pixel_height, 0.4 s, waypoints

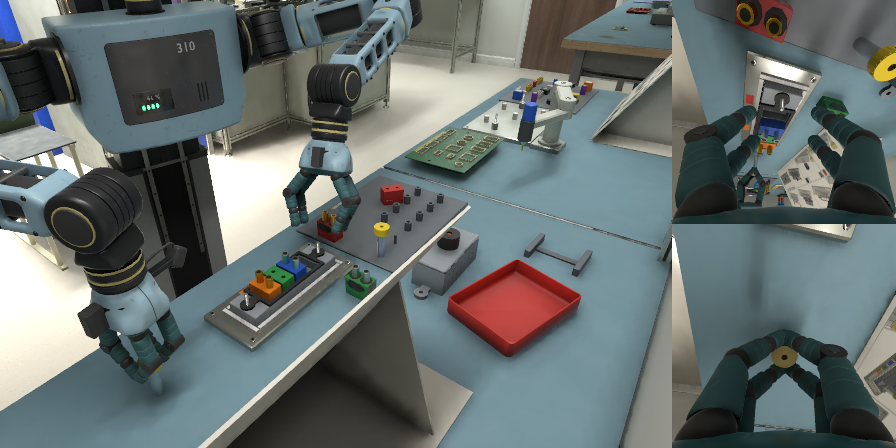R -244 449 398, 0 100 0, 89 0 -46, 0, tips 19 -3 130, 19 4 130, -19 4 130, -19 -2 129. L -37 412 662, -13 92 -36, 93 -1 -36, 56, tips 18 36 131, 19 -36 131, -19 -36 131, -19 36 131. Base. Camera 508, -1 53 85, 100 2 0

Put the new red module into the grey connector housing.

R148360059t500505498i500491495m500494497r500506497 L371183096497456501499t500501500i500500500m500500500r500499500 B500500500
